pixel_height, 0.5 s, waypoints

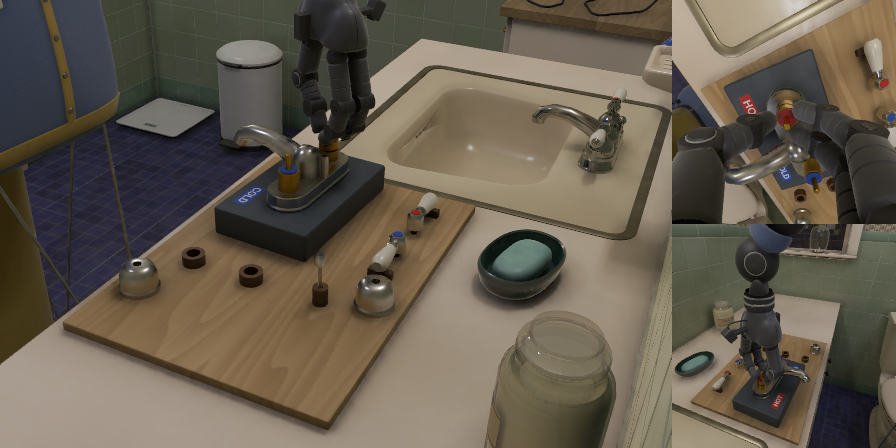R 1 422 955, 0 100 0, 58 0 -82, 15, tips 0 -19 177, 15 18 178, -15 18 178. Camera 543, 1 52 86, 100 -3 0

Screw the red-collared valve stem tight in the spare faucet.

R327130111500532500497t500501500i500498500m500498499
